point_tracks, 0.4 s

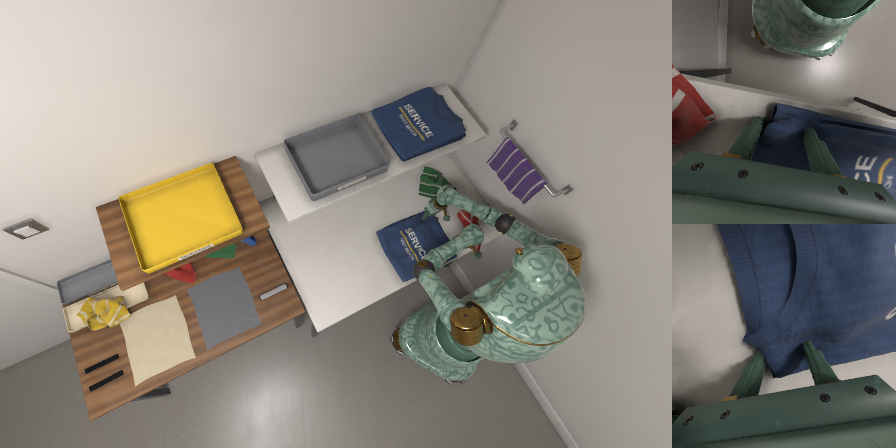R 474 -43 1788, -18 44 88, -87 35 -35, 52. L 567 137 1719, -16 43 89, -87 35 -33, 57. Base. Camera 2344, 7 -39 -92
0: (438.3, 203.2, 1.682)
1: (433.5, 212.2, 1.800)
2: (422.4, 217.1, 1.775)
10: (462.6, 241.5, 1.613)
11: (444.7, 253.9, 1.706)
12: (456.6, 248.0, 1.732)
base: (0.000, 0.000, 0.000)

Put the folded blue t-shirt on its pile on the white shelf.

0: (437.6, 203.5, 1.683)
1: (431.4, 213.3, 1.798)
2: (422.5, 217.0, 1.777)
10: (461.5, 242.2, 1.614)
11: (444.4, 253.9, 1.709)
12: (453.8, 249.3, 1.730)
